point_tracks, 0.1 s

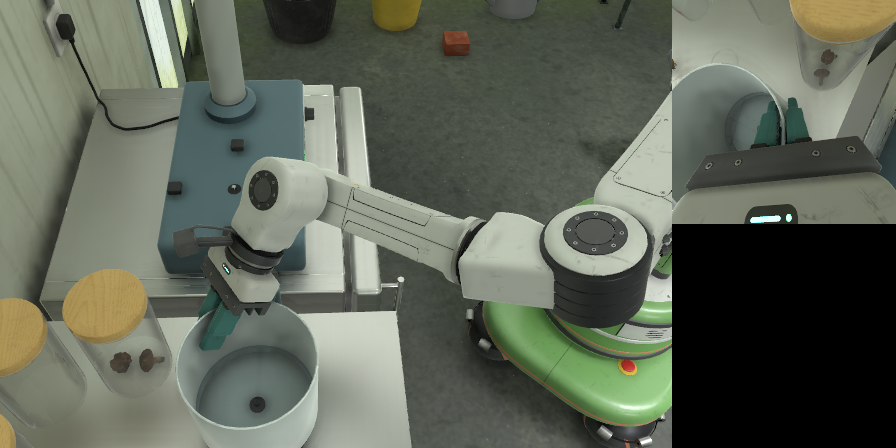R -164 143 817, -47 81 36, -56 -58 59, 14. Camera 1762, 1 -62 -78
0: (246.3, 260.3, 0.774)
1: (213.5, 342.6, 0.807)
2: (202.1, 324.6, 0.827)

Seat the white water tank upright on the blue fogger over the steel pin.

0: (243.3, 244.6, 0.753)
1: (207.4, 326.7, 0.789)
2: (200.6, 316.1, 0.801)
